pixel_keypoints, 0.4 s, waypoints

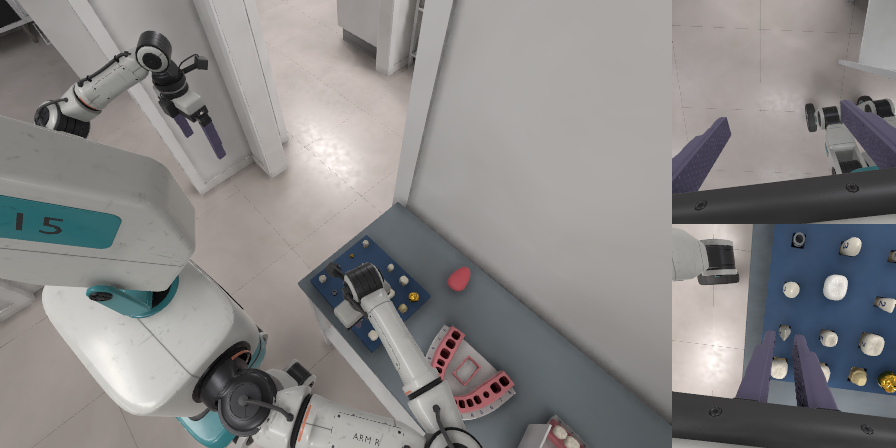R 66 244 851, 5 51 86, 76 -57 30, 21. L -362 -223 906, 5 51 86, 78 51 -35, 128. Base. Camera 1786, -5 -51 -86

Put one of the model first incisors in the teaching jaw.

R525623529518651525530636525 L348324500 B500500500
